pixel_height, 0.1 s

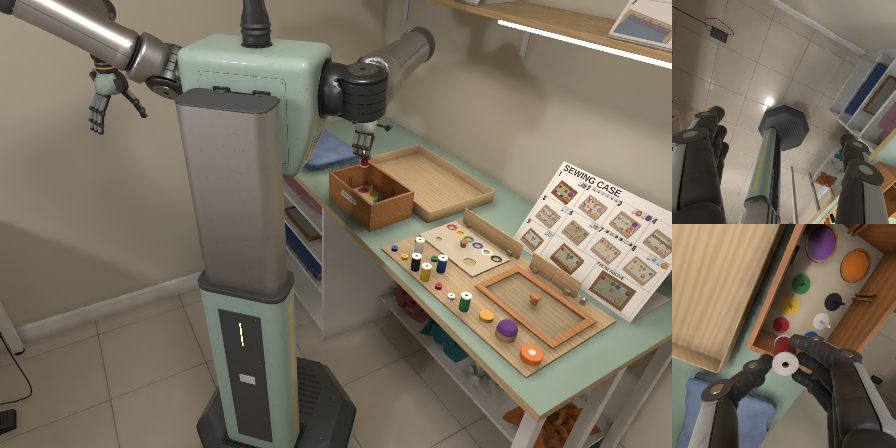R 122 745 1566, -2 100 -3, -47 -4 -88, 25, tips 0 -21 145, 23 15 146, 0 22 148, -23 15 146. L -637 547 1343, 0 100 0, 65 -1 76, 126, tips 0 76 145, 23 -74 147, 0 -74 147, -23 -74 147. Base. Camera 917, 1 56 83, 100 -2 0

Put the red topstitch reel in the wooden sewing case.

R365156151500501501485t500505499i500500500m500493499r500500500 L119119369 B500500500
